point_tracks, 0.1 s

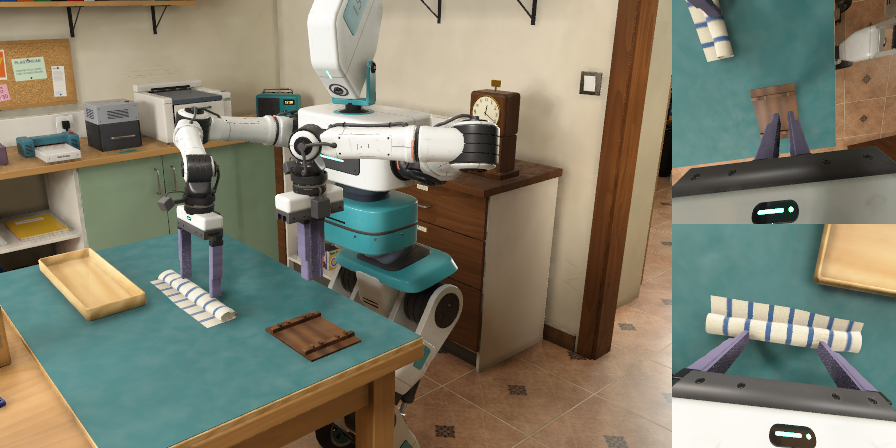R -305 130 1453, -4 96 27, -63 -24 74, 128. L -47 94 1278, 2 95 32, 79 -21 57, 14. Base. Camera 1414, -1 -95 -32
0: (198.5, 229.7, 1.421)
1: (215.4, 291.2, 1.399)
2: (184.3, 271.2, 1.508)
10: (309.3, 212.8, 1.239)
11: (318.1, 268.5, 1.287)
12: (304.0, 272.8, 1.268)
base: (0.000, 0.000, 0.000)

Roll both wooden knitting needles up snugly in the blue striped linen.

0: (194.8, 234.9, 1.418)
1: (212.0, 296.6, 1.396)
2: (181.1, 276.2, 1.506)
10: (309.1, 213.1, 1.239)
11: (317.9, 268.8, 1.287)
12: (303.9, 273.2, 1.268)
base: (0.000, 0.000, -0.001)
